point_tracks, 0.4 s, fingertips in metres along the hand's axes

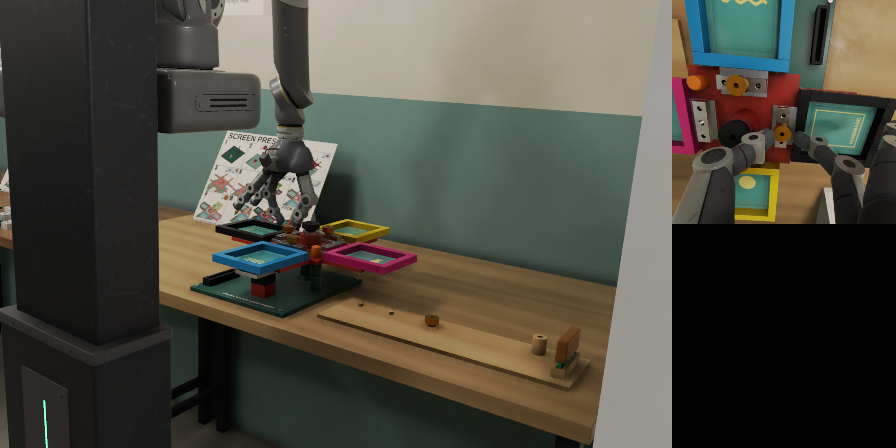R -109 -17 1508, -5 97 23, -83 -16 54, 24, tips 0 -24 176, 30 125 157, 0 22 178, -30 125 157. Base. Camera 1267, 5 -97 -22
0: (288.6, 162.8, 1.481)
1: (294.7, 216.8, 1.497)
2: (279.5, 213.8, 1.520)
3 thumb: (0.000, -0.024, 0.176)
4 index: (0.030, 0.125, 0.157)
5 middle: (0.000, 0.022, 0.178)
6 ring: (-0.030, 0.125, 0.157)
base: (0.000, 0.000, 0.000)

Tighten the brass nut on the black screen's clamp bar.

0: (288.2, 163.2, 1.480)
1: (296.0, 215.6, 1.513)
2: (277.0, 216.1, 1.500)
3 thumb: (0.000, -0.025, 0.176)
5 middle: (0.000, 0.023, 0.178)
6 ring: (-0.030, 0.124, 0.157)
